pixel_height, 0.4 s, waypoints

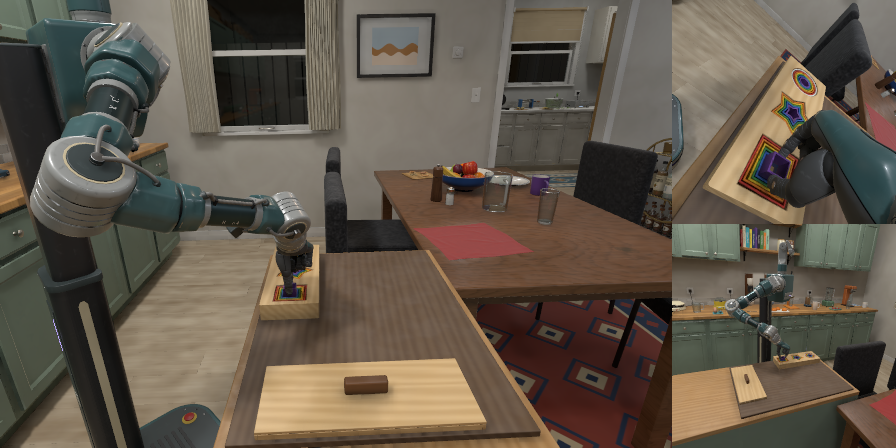R -112 420 774, 0 100 0, -3 0 100, 13, tips 15 26 124, 15 64 126, 6 45 62, -10 42 56, -22 42 51. Base. Camera 492, -1 34 94, 100 2 0

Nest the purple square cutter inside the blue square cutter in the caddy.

R290285065500500500487t501512498i501489497m500500500r500500500l500500500 B500500500
